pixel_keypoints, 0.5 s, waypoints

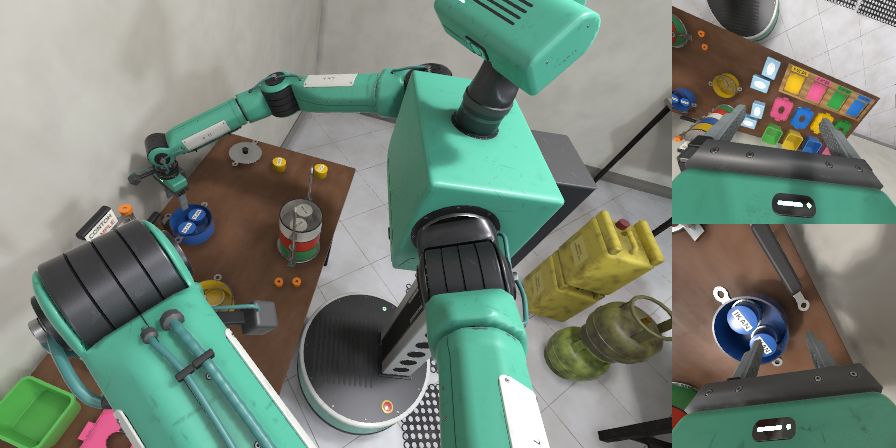R -516 -78 1110, -14 62 78, -78 -55 30, 64. L -175 171 393, -14 62 77, -6 77 -63, 110. Base. Camera 1747, 13 -61 -78

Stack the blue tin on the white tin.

R332422508350472507333452508 L321663499327820499366641499 B500500500
